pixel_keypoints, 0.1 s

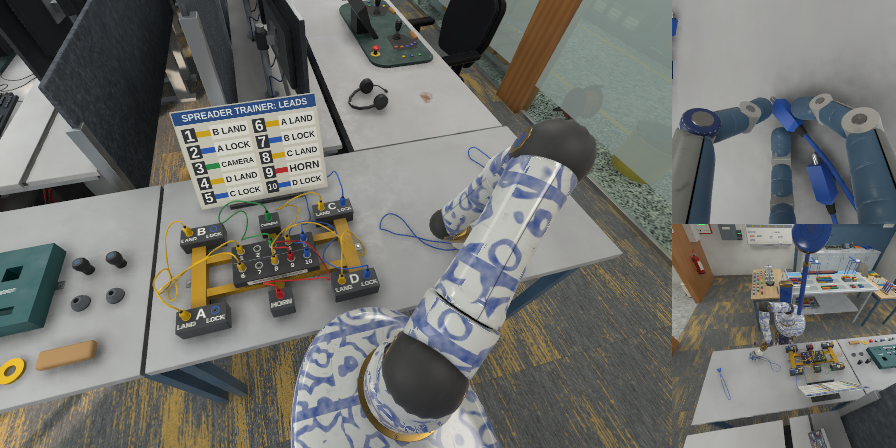R 425 52 907, 66 20 72, -66 62 43, 21, tips 0 -20 147, 16 6 146, -17 6 145. Base. Camera 1585, 0 -58 -81

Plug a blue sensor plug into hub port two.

R627515503646520505636529500t500504500i497502501m502502501 B500500500
